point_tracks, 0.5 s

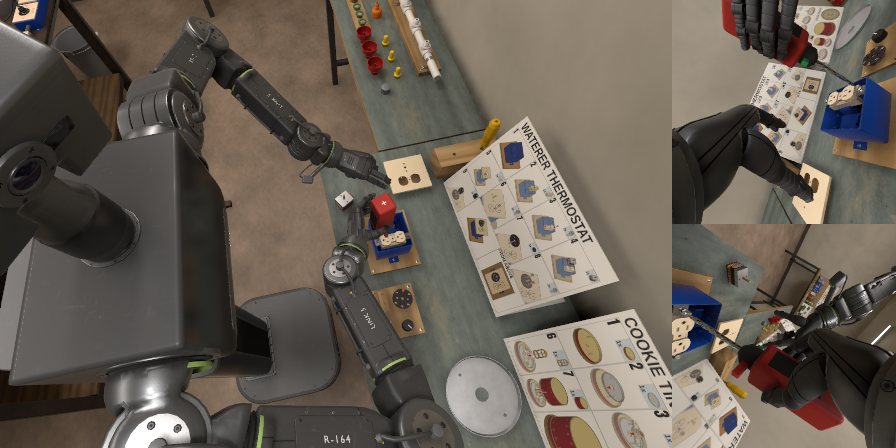R 104 -20 777, 84 -34 43, -52 -73 45, 36, tips 16 10 105, 18 59 106, 3 57 106, -10 57 102, -23 76 91. L 88 -114 889, 49 20 85, -80 -28 53, 81, tips 13 10 103, 20 -86 105, 5 -90 105, -8 -34 55, -18 -33 50. Base. Camera 953, -6 -40 -92
0: (336.8, 232.8, 0.726)
1: (388.2, 223.3, 0.765)
2: (373.9, 205.8, 0.790)
3: (0.016, 0.010, 0.105)
4: (0.018, 0.059, 0.106)
5: (0.003, 0.057, 0.106)
6: (-0.010, 0.057, 0.102)
7: (-0.023, 0.076, 0.091)
10: (347.7, 162.6, 0.787)
11: (352.7, 175.0, 0.916)
12: (385.8, 183.3, 0.863)
13: (0.013, 0.010, 0.103)
14: (0.020, -0.086, 0.105)
15: (0.005, -0.090, 0.105)
16: (-0.008, -0.034, 0.055)
17: (-0.018, -0.033, 0.050)
base: (0.000, 0.000, 0.000)

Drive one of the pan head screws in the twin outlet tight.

0: (336.4, 233.7, 0.734)
1: (385.2, 222.3, 0.778)
2: (374.8, 209.6, 0.796)
3: (0.016, 0.047, 0.094)
4: (0.017, 0.041, 0.101)
5: (0.004, 0.045, 0.101)
6: (-0.011, 0.052, 0.101)
10: (347.6, 162.6, 0.787)
11: (352.7, 175.0, 0.916)
12: (385.7, 183.3, 0.862)
13: (0.013, 0.010, 0.104)
14: (0.019, -0.089, 0.104)
15: (0.005, -0.089, 0.105)
16: (-0.008, -0.033, 0.055)
17: (-0.017, -0.033, 0.049)
